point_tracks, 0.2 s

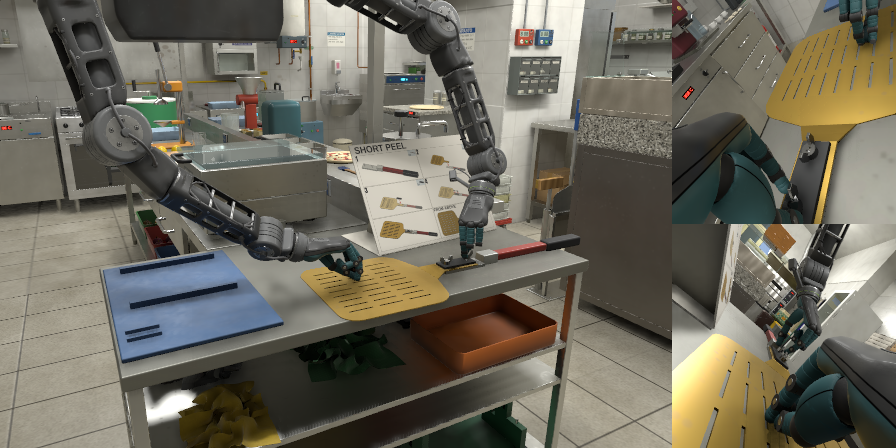R 36 119 1187, 55 78 30, 79 -60 12, 0, tips 15 51 122, 25 53 126, 6 54 126, -10 41 62. L 316 65 1259, 0 95 31, 41 -28 87, 9, tips 15 -30 124, 15 -64 126, 6 -44 74, -10 -40 66. Base. Camera 484, -1 -95 -30
0: (321.7, 234.2, 1.151)
1: (347.4, 277.7, 1.186)
2: (354.3, 272.3, 1.189)
3: (0.015, 0.051, 0.122)
4: (0.025, 0.053, 0.126)
5: (0.006, 0.054, 0.126)
6: (-0.010, 0.041, 0.062)
10: (469.5, 202.1, 1.222)
11: (466.9, 248.0, 1.271)
12: (464.7, 252.0, 1.246)
13: (0.015, -0.030, 0.124)
14: (0.015, -0.064, 0.126)
15: (0.006, -0.044, 0.074)
16: (-0.010, -0.040, 0.066)
base: (0.000, 0.000, 0.000)

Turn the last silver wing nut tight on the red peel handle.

0: (320.7, 238.0, 1.154)
1: (345.5, 281.9, 1.188)
2: (352.5, 276.6, 1.191)
3: (0.016, 0.049, 0.122)
4: (0.023, 0.046, 0.124)
5: (0.006, 0.048, 0.124)
10: (469.1, 204.2, 1.223)
11: (468.8, 250.5, 1.269)
12: (462.2, 253.5, 1.250)
13: (0.014, -0.029, 0.125)
